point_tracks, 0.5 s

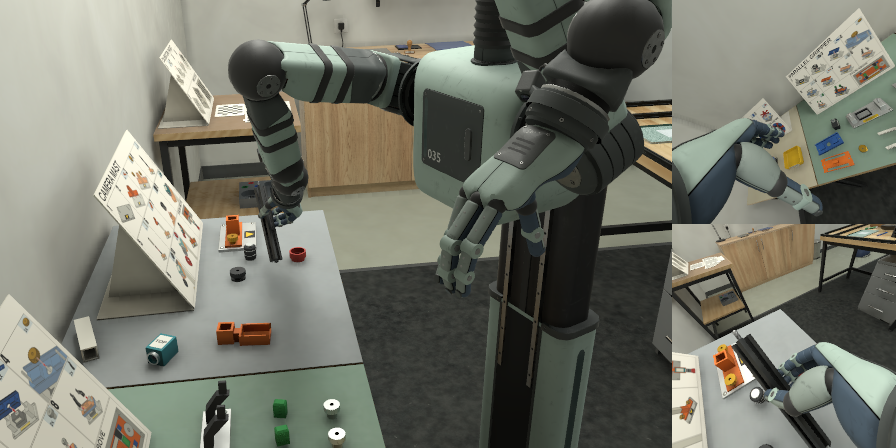R -149 -20 1452, -69 44 58, 66 4 75, 14, tips 13 24 104, 17 51 105, 3 50 105, -10 50 101. L 134 31 566, 3 91 42, 87 -23 43, 81, tips 13 10 103, 18 -89 104, 3 -89 105, -11 -90 102. Base. Camera 710, -3 -91 -42
0: (303.3, 188.4, 1.383)
1: (261.3, 213.6, 1.440)
2: (272.7, 214.4, 1.465)
3: (0.013, 0.024, 0.104)
4: (0.017, 0.051, 0.105)
5: (0.003, 0.050, 0.105)
6: (-0.010, 0.050, 0.101)
10: (502.9, 122.3, 0.515)
11: (536.1, 244.7, 0.587)
12: (444.8, 274.5, 0.544)
13: (0.013, 0.010, 0.103)
14: (0.018, -0.089, 0.104)
15: (0.003, -0.089, 0.105)
16: (-0.011, -0.090, 0.102)
base: (0.000, 0.000, 0.000)

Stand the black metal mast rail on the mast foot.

0: (294.9, 164.5, 1.485)
1: (244.2, 175.0, 1.507)
2: (247.4, 174.3, 1.526)
3: (0.017, 0.058, 0.088)
4: (0.017, 0.031, 0.095)
5: (0.003, 0.041, 0.100)
6: (-0.010, 0.047, 0.100)
10: (501.7, 122.2, 0.516)
11: (535.3, 244.5, 0.588)
12: (444.0, 274.4, 0.544)
